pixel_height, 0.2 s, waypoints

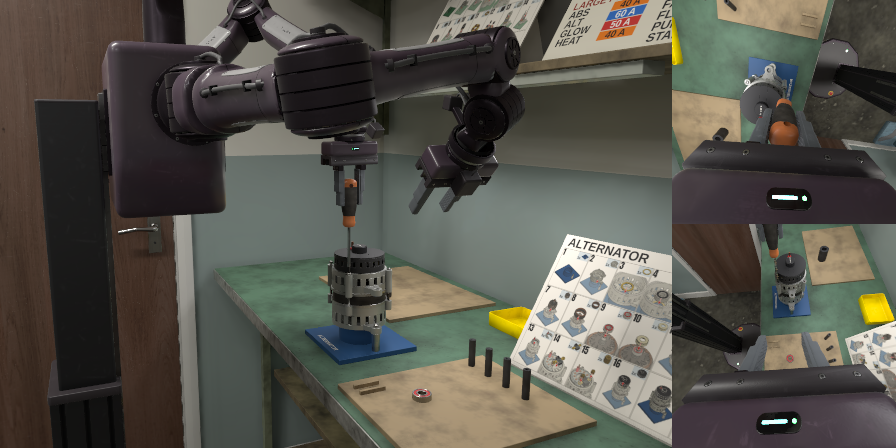R 157 128 927, -29 71 65, 91 0 41, 50. L 28 152 1180, 0 100 1, -88 1 -48, 33. Base. Camera 494, 0 17 99, 100 0 0

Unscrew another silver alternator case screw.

R431203366500500500500 L349200338499487500490 B500500500
